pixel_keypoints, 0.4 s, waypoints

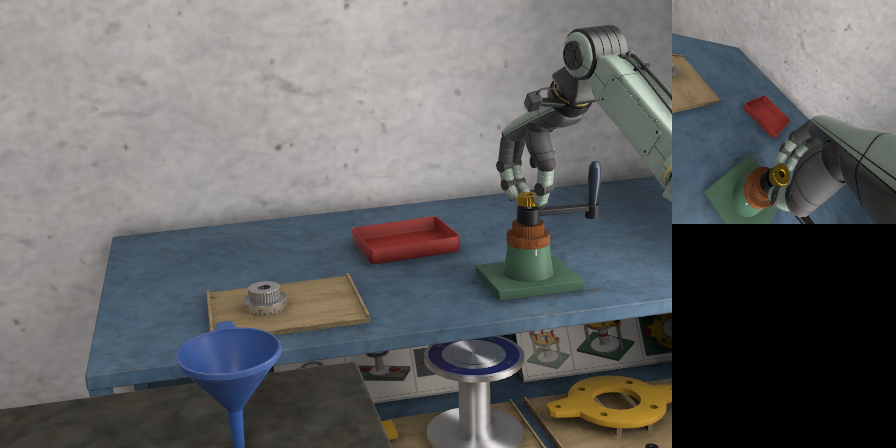R 305 -50 1451, 6 95 32, -43 -26 87, 35, tips 19 29 149, 31 83 150, 8 83 150, -13 48 80. Camera 584, -6 -95 -32

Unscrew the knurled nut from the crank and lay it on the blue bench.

R691341500699458503682448497t500505500i500496500m500495500r500500499
